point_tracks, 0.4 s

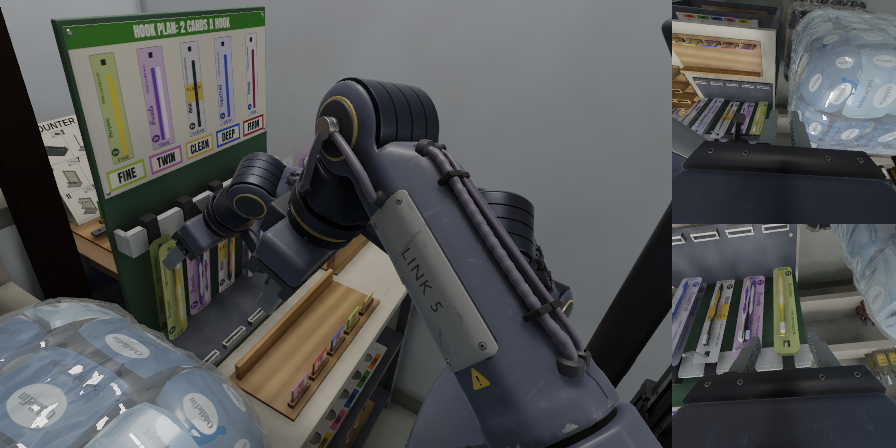R -244 44 692, -64 42 65, -50 42 -76, 69. L -64 75 444, -42 64 65, -50 43 -75, 17. Base. Camera 721, 8 -84 -54
0: (221.5, 218.7, 0.615)
1: (207.7, 237.7, 0.726)
2: (167.0, 262.5, 0.658)
10: (319.5, 221.2, 0.366)
11: (264.7, 303.1, 0.430)
12: (285.8, 283.9, 0.458)
base: (0.000, 0.000, 0.000)

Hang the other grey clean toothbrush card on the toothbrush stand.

0: (271.3, 174.6, 0.587)
1: (249.4, 201.4, 0.698)
2: (211.3, 223.5, 0.631)
10: (319.5, 221.1, 0.367)
11: (264.6, 303.0, 0.430)
12: (285.7, 283.8, 0.458)
